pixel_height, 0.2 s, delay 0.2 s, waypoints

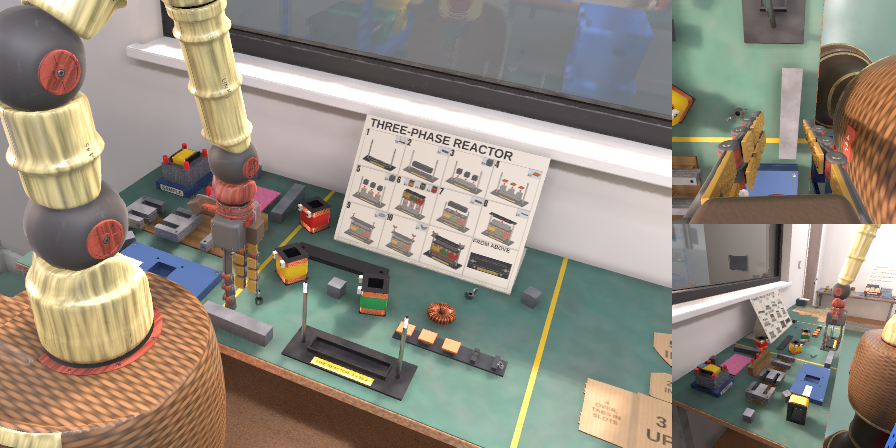R -139 784 931, 0 100 0, -37 0 -93, 48. Base. Camera 878, 3 56 83, 100 -6 0

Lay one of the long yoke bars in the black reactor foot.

R235300075501509499500 B500500500
